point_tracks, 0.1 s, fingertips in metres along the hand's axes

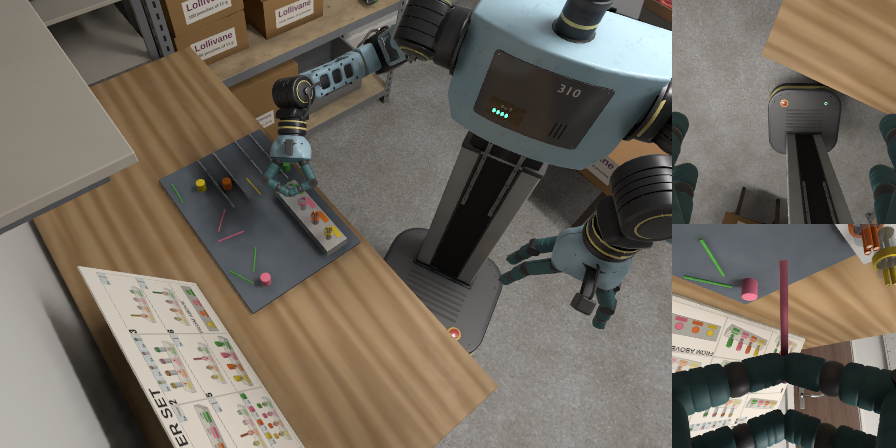R -98 -50 984, -5 99 9, 100 5 0, 0, tips 19 -5 109, 19 5 109, -19 5 108, -19 -5 108. L 309 91 658, -4 53 85, -88 -42 22, 112, tips 19 66 131, 19 -66 131, -19 -66 131, -19 66 131. Base. Camera 965, 4 -53 -85
0: (290.6, 141.6, 0.972)
1: (283.6, 199.2, 0.984)
2: (293.2, 199.6, 0.984)
3 thumb: (0.019, -0.005, 0.109)
4 index: (0.019, 0.005, 0.109)
5 middle: (-0.019, 0.005, 0.108)
6 ring: (-0.019, -0.005, 0.108)
10: (599.4, 246.1, 0.556)
11: (510.1, 266.7, 0.673)
12: (602.4, 309.1, 0.644)
13 thumb: (0.019, 0.066, 0.131)
14 index: (0.019, -0.066, 0.131)
15 middle: (-0.019, -0.066, 0.131)
16 ring: (-0.019, 0.066, 0.131)
base: (0.000, 0.000, 0.000)

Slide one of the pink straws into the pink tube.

0: (300.5, 134.0, 1.026)
1: (291.0, 185.2, 0.994)
2: (300.6, 185.8, 0.994)
3 thumb: (0.019, 0.005, 0.100)
4 index: (0.019, -0.011, 0.094)
5 middle: (-0.019, -0.009, 0.095)
6 ring: (-0.019, 0.009, 0.095)
10: (599.7, 246.3, 0.556)
11: (510.3, 267.0, 0.673)
12: (602.6, 309.4, 0.644)
